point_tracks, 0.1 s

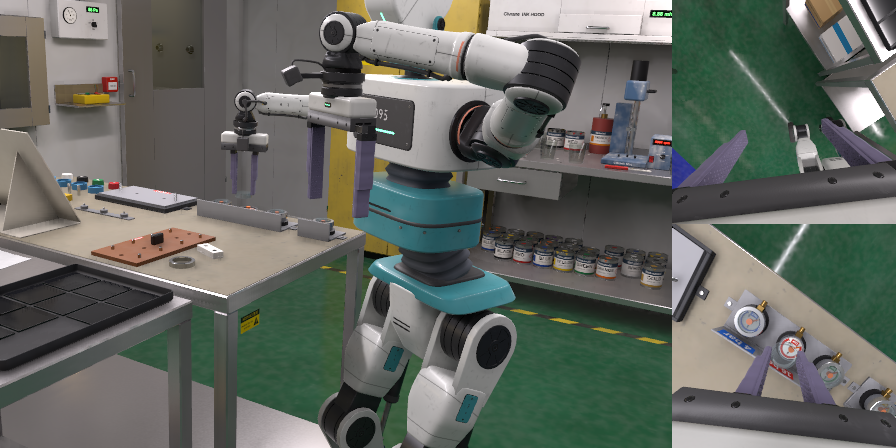R -270 -100 1988, -6 96 26, 100 7 -3, 43. L 1 -39 1092, -5 97 25, -53 -24 82, 128. Base. Camera 512, 5 -97 -25
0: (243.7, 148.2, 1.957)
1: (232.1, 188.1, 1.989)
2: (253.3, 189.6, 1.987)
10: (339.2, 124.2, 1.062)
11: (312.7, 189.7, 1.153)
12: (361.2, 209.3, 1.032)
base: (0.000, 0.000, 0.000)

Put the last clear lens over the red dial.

0: (248.1, 155.2, 1.964)
1: (238.1, 195.3, 1.994)
2: (256.8, 196.1, 1.995)
10: (339.2, 124.2, 1.062)
11: (312.6, 189.8, 1.152)
12: (361.2, 209.4, 1.032)
